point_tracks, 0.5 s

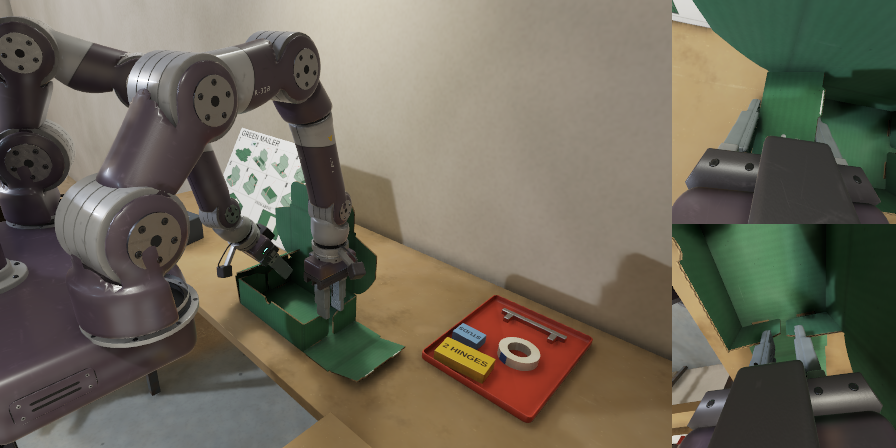R -11 168 892, 0 90 43, 72 -30 62, 29. L -141 99 1042, 41 55 73, 70 32 -63, 60. Base. Camera 1396, 2 -91 -41
0: (329.2, 254.5, 0.840)
1: (320.5, 311.0, 0.877)
2: (338.0, 301.1, 0.908)
10: (247.6, 238.6, 0.954)
11: (286.3, 271.5, 1.017)
12: (265.4, 258.6, 1.067)
base: (0.000, 0.000, 0.000)

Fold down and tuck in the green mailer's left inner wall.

0: (330.8, 254.4, 0.845)
1: (321.7, 310.9, 0.880)
2: (339.4, 300.9, 0.912)
10: (248.9, 239.0, 0.958)
11: (285.9, 271.0, 1.023)
12: (267.9, 259.9, 1.067)
base: (0.000, 0.000, -0.001)
